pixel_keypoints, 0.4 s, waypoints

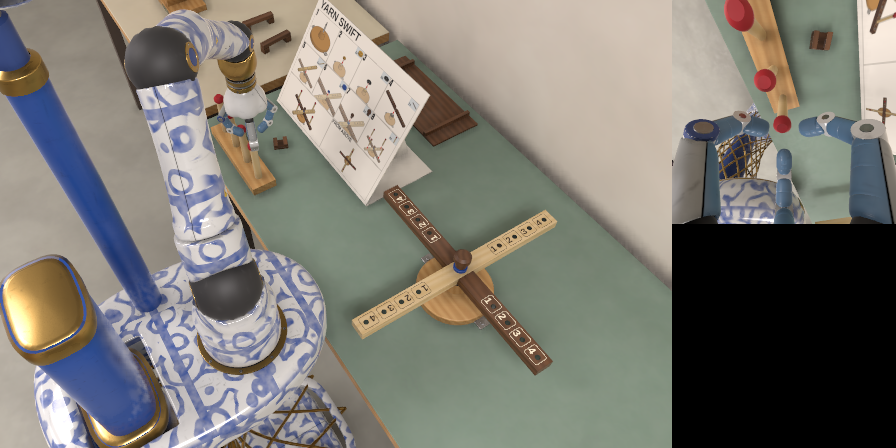R -184 -190 1319, 2 59 81, 96 22 -19, 36, tips 0 -26 132, 23 13 133, -23 13 132. Base. Camera 1103, -2 -59 -81

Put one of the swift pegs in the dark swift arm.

R410337533408392530428399531t500500500i500500500m500500500 B500500500
